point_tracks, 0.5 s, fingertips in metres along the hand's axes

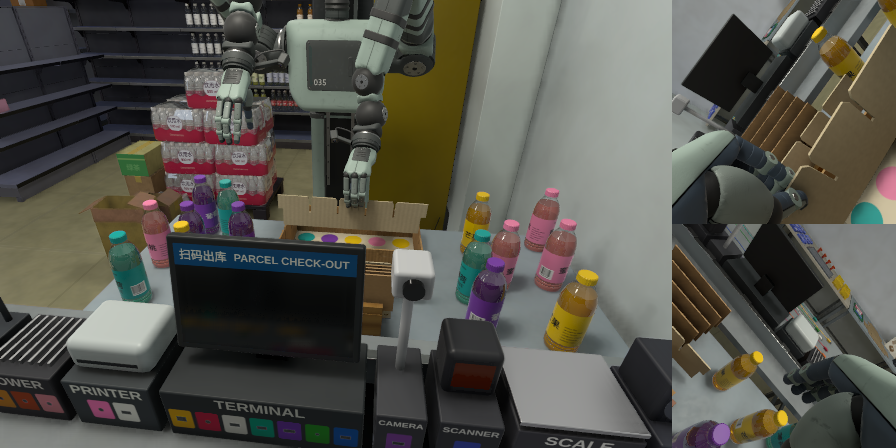R -188 -186 760, 0 87 49, -12 49 -86, 81, tips 13 -10 103, 18 89 104, 3 90 105, -11 90 102. L 34 -48 823, -5 93 36, 24 -33 91, 0, tips 14 -37 103, 18 -46 106, 3 -44 105, -10 -43 101. Base. Camera 468, 0 -87 -49
0: (233.9, 66.4, 0.701)
1: (249.3, 123.9, 0.804)
2: (232.8, 138.0, 0.717)
3 thumb: (0.013, -0.010, 0.103)
4 index: (0.018, 0.089, 0.104)
5 middle: (0.003, 0.090, 0.105)
6 ring: (-0.011, 0.090, 0.102)
10: (354.6, 145.3, 0.780)
11: (351.5, 199.6, 0.832)
12: (349.6, 202.2, 0.814)
13 thumb: (0.014, -0.037, 0.103)
14 index: (0.018, -0.046, 0.106)
15 middle: (0.003, -0.044, 0.105)
16 ring: (-0.010, -0.043, 0.101)
base: (0.000, 0.000, 0.000)

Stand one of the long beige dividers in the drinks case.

0: (233.9, 66.4, 0.701)
1: (249.3, 124.0, 0.804)
2: (232.7, 138.0, 0.717)
10: (355.6, 151.1, 0.786)
11: (352.8, 204.7, 0.837)
12: (350.9, 207.4, 0.819)
13 thumb: (0.019, -0.072, 0.078)
14 index: (0.015, -0.020, 0.090)
15 middle: (0.004, -0.034, 0.099)
16 ring: (-0.010, -0.041, 0.100)
